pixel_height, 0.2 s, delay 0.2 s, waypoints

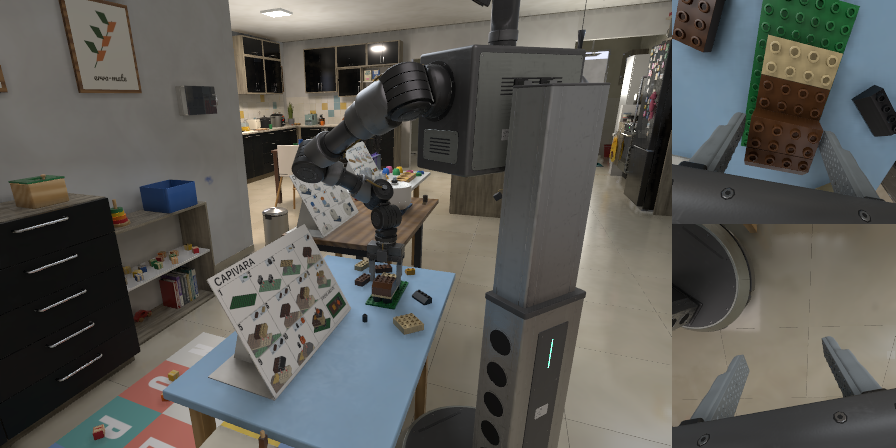R 652 477 1338, 0 100 0, 22 0 98, 74. L 142 551 1143, 0 100 0, 92 0 -39, 74. Base. Camera 619, -1 30 95, 100 3 0

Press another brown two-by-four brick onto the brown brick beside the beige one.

R518232142 L385273087500499500500 B500500500
